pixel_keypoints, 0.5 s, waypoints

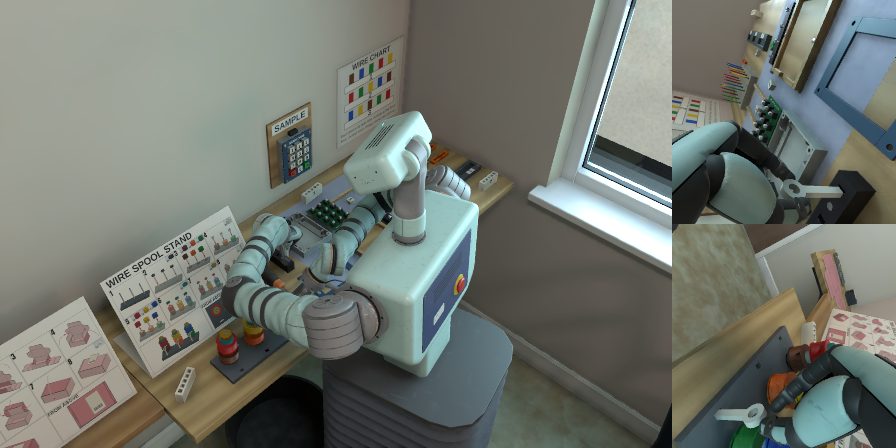R -116 232 1770, -27 51 81, -69 48 -54, 1, tips 13 29 104, 13 49 105, 5 37 63. L -138 67 1950, -27 51 82, -70 48 -53, 7, tips 13 -25 104, 13 -53 105, 6 -37 58. Base. Camera 1441, 0 -74 -67

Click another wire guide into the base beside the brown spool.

R465603500458629501450639499t500500500i500501501m500500500 L453502461441538464446533462t501491498i501510497m500500496 B501501500
